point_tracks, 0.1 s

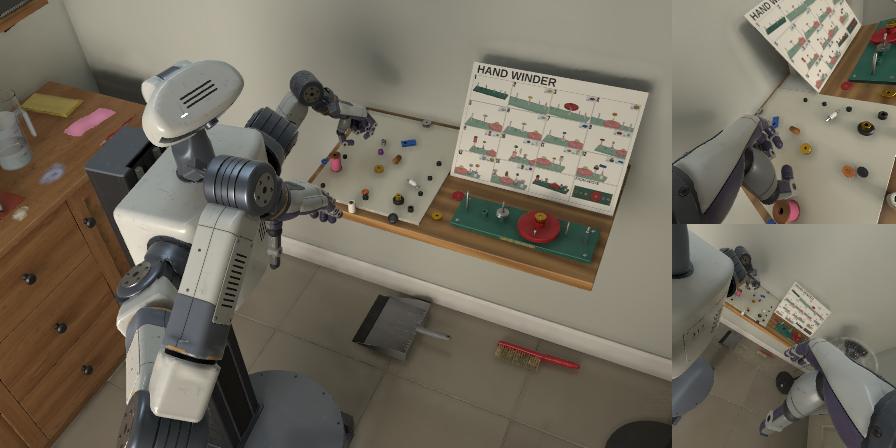R -61 19 1032, 8 71 70, 53 -63 57, 96, tips 15 -12 123, 21 106 124, 4 106 125, -13 107 122, -28 104 102. L 61 -214 1754, 18 79 59, -87 41 -28, 16, tips 17 -25 106, 17 -69 107, 6 -43 74, -10 -40 66, -21 -39 59. Base. Camera 1186, -9 -71 -70
0: (285.5, 176.9, 0.948)
1: (274.3, 259.9, 0.998)
2: (316.1, 212.3, 1.065)
3: (0.015, -0.012, 0.123)
4: (0.021, 0.106, 0.124)
5: (0.004, 0.106, 0.125)
6: (-0.013, 0.107, 0.122)
7: (-0.028, 0.104, 0.102)
10: (350.7, 101.4, 1.683)
11: (352.3, 144.5, 1.749)
12: (364.0, 139.5, 1.759)
13: (0.017, -0.025, 0.106)
14: (0.017, -0.069, 0.107)
15: (0.006, -0.043, 0.074)
16: (-0.010, -0.040, 0.066)
17: (-0.021, -0.039, 0.059)
base: (0.000, 0.000, 0.000)

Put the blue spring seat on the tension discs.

0: (285.4, 176.8, 0.948)
1: (274.2, 259.8, 0.998)
2: (316.1, 212.3, 1.065)
10: (330.0, 101.4, 1.721)
11: (333.5, 143.5, 1.787)
12: (343.6, 137.5, 1.802)
16: (-0.011, -0.040, 0.066)
